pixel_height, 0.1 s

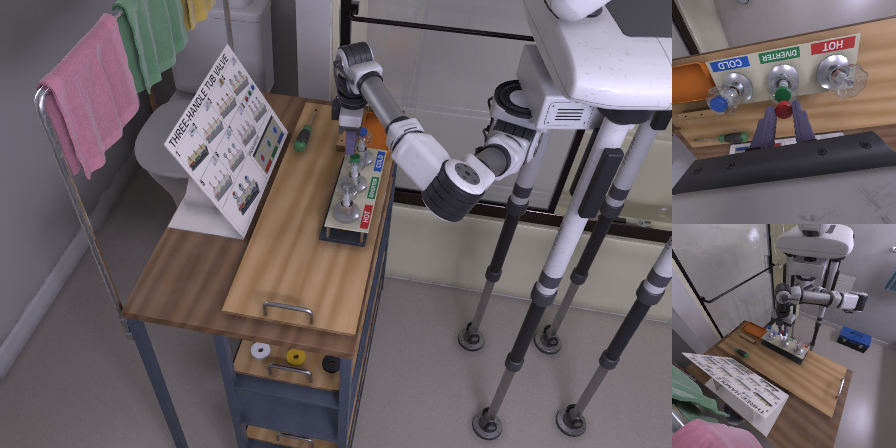R 49 905 1126, 0 100 1, -13 1 -99, 23. Camera 1096, 1 72 69, 100 -2 0

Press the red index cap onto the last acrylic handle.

R349160190499505500477
